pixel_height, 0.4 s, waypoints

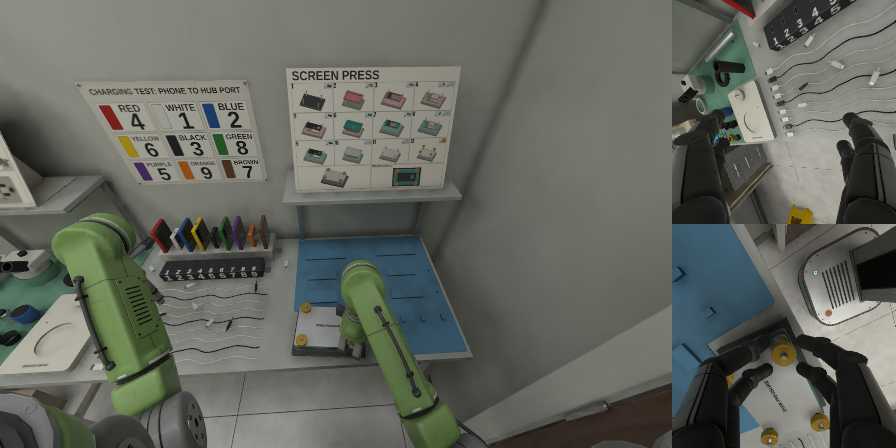R 51 651 268, 0 100 0, -43 0 -90, 27, tips 18 -22 147, 18 21 147, -18 22 147, -18 -22 146. L -489 502 320, -46 86 21, 81 50 -29, 126, tips 18 74 147, 18 -74 146, -18 -74 146, -18 74 147. Base. Camera 725, 0 67 74, 100 0 0

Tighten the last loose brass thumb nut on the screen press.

R356335118500500500502t500499500i500501500m500501500r500499500 L124289223500500500500t500500500i500500500m500500500r500500500 B500500500
